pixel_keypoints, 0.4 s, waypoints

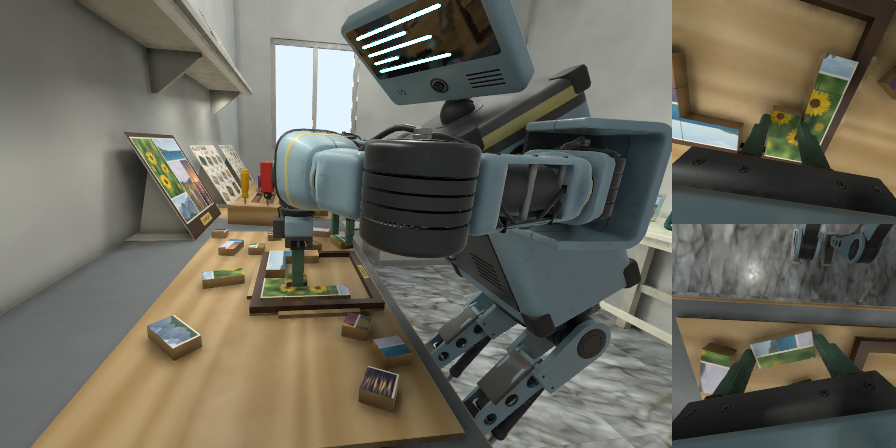R 17 38 895, -4 97 24, 41 24 -88, 83. L -75 97 591, -5 97 25, 15 26 -96, 38. Base. Camera 291, 4 -97 -25

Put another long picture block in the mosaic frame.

R507457501499512495512524507 L460487493459585499458569487
